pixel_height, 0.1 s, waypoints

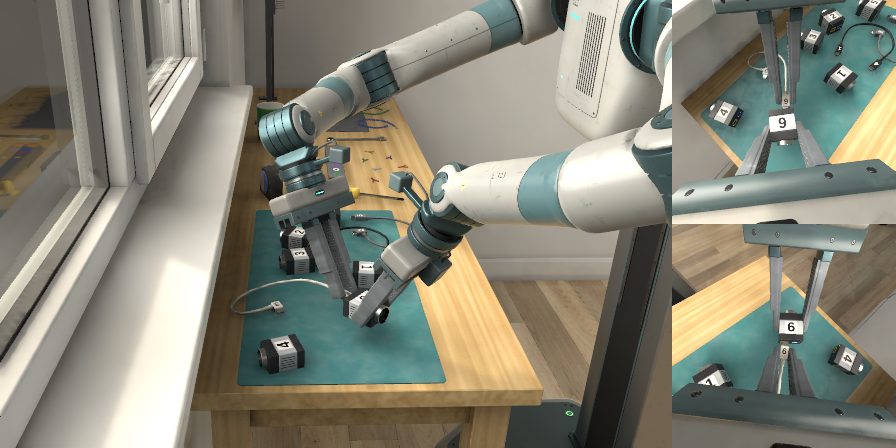R 26 547 942, 36 86 -36, -71 0 -70, 14. L 70 554 892, -39 86 32, 63 0 78, 44. Base. Camera 611, 1 42 91, 100 -3 0

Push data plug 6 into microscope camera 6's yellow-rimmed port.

R346285066500496500486 L369307058500504501490 B501500500
